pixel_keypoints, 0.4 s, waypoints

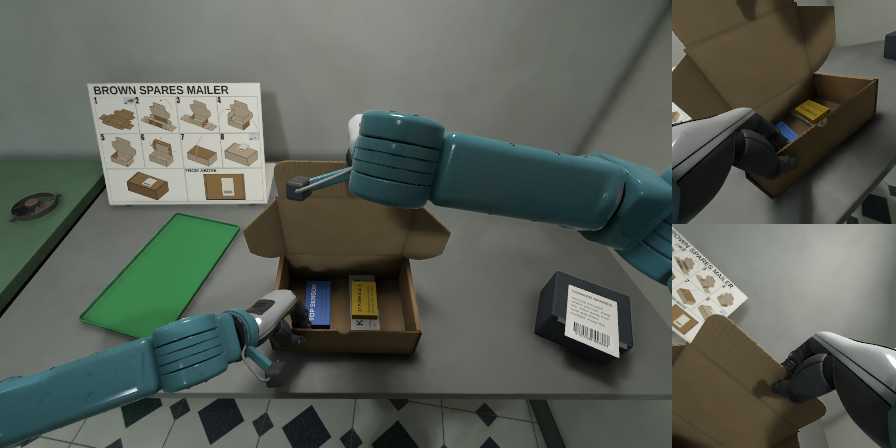R 37 -76 484, 1 38 93, 3 -93 38, 0, tips 15 40 124, 21 53 125, 4 53 126. L -59 187 548, 34 66 67, -20 75 -63, 0, tips 16 -40 124, 22 -53 125, 4 -50 125. Base. Head 0 45. Camera 1379, 0 -71 -70

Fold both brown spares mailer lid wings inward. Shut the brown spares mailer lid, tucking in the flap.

R529384514524430534524410521t502518493i499489495m501491496 L431614505463677501467655507t501482493i498512495m500505497 B500500500 E501500
